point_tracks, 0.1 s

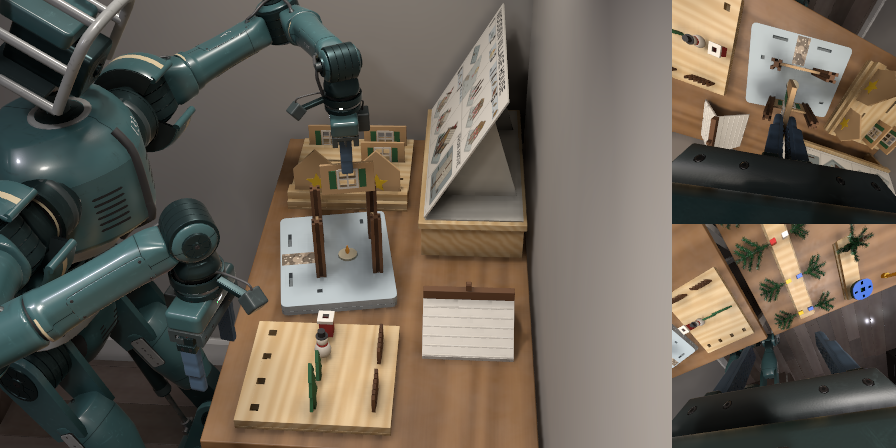R -161 174 1241, 6 80 60, -31 59 -75, 84. L 20 -108 1718, 7 79 61, -4 -60 80, 5. Base. Camera 1202, -6 -80 -60
0: (199.0, 286.1, 1.169)
1: (228.0, 328.7, 1.279)
2: (195.8, 383.3, 1.202)
10: (341.9, 106.7, 1.646)
11: (345.6, 160.1, 1.728)
12: (346.3, 167.7, 1.708)
base: (0.000, 0.000, 0.000)

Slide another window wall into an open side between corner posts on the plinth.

0: (199.0, 286.0, 1.169)
1: (228.0, 328.5, 1.280)
2: (195.9, 383.2, 1.202)
10: (339.7, 123.4, 1.638)
11: (343.4, 176.9, 1.719)
12: (344.0, 183.2, 1.703)
